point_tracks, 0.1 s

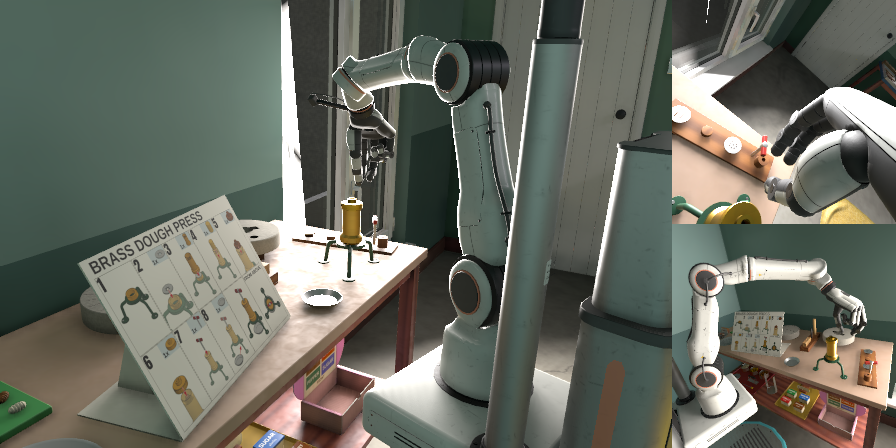R 71 -130 1447, -1 96 29, 39 -27 88, 28, tips 22 42 176, 33 92 178, 9 91 178, -14 57 94, -30 56 85. Base. Camera 548, 2 -95 -30
0: (362.7, 130.0, 1.412)
1: (358.3, 176.4, 1.426)
2: (364.4, 173.1, 1.468)
3: (0.022, 0.042, 0.176)
4: (0.033, 0.092, 0.178)
5: (0.009, 0.091, 0.178)
6: (-0.014, 0.057, 0.094)
7: (-0.030, 0.056, 0.085)
base: (0.000, 0.000, 0.000)

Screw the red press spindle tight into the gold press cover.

0: (364.7, 131.7, 1.423)
1: (361.5, 177.8, 1.437)
2: (364.7, 174.3, 1.481)
3: (0.021, 0.041, 0.177)
6: (-0.015, 0.057, 0.093)
base: (0.000, 0.000, -0.001)
